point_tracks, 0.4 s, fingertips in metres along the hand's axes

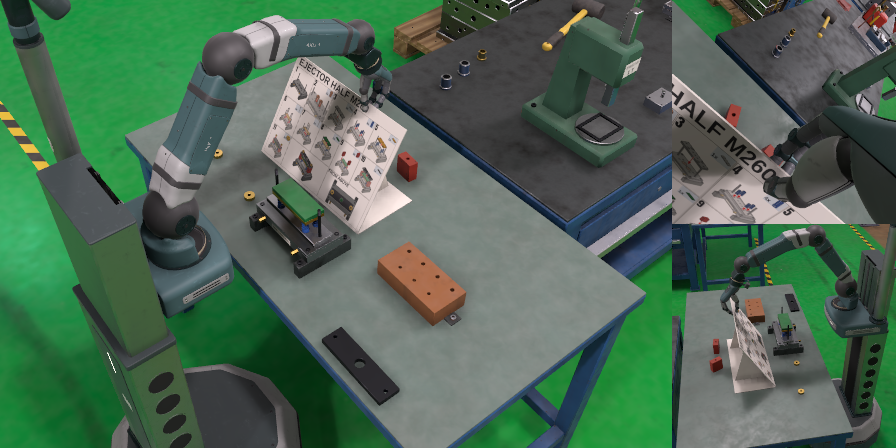R 82 -294 1865, -20 77 60, 74 -28 61, 8, tips 15 35 125, 24 58 126, 6 58 125. Base. Camera 1411, -1 -69 -72
0: (379.6, 60.5, 1.793)
1: (364.3, 105.4, 1.857)
2: (372.4, 103.3, 1.874)
3 thumb: (0.015, 0.035, 0.125)
4 index: (0.024, 0.058, 0.126)
5 middle: (0.006, 0.058, 0.125)
base: (0.000, 0.000, 0.000)

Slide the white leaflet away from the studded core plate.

0: (379.5, 60.5, 1.793)
1: (365.4, 105.1, 1.859)
2: (371.1, 103.6, 1.871)
3 thumb: (0.015, 0.041, 0.125)
4 index: (0.024, 0.057, 0.125)
5 middle: (0.006, 0.054, 0.125)
